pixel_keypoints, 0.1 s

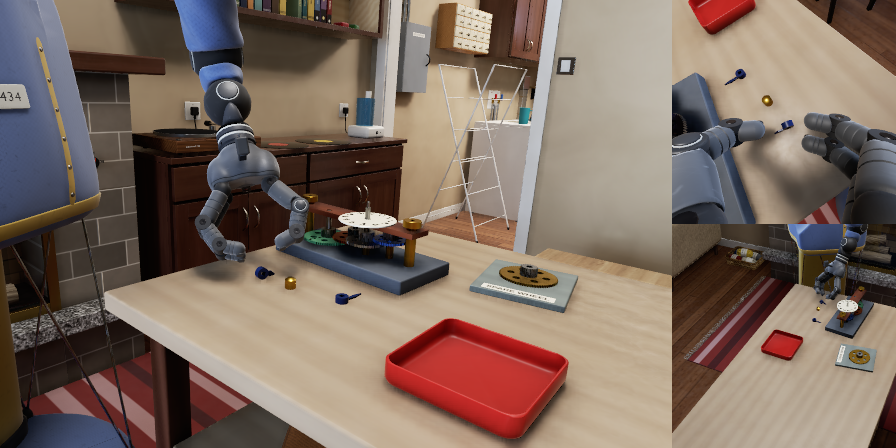R -111 42 756, 26 92 -31, -96 21 -18, 45, tips 0 -34 159, 15 33 160, -15 33 160. Camera 278, 4 -97 -26

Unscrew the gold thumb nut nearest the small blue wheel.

R410430488444534493406548505t500501500i500500500m500501500
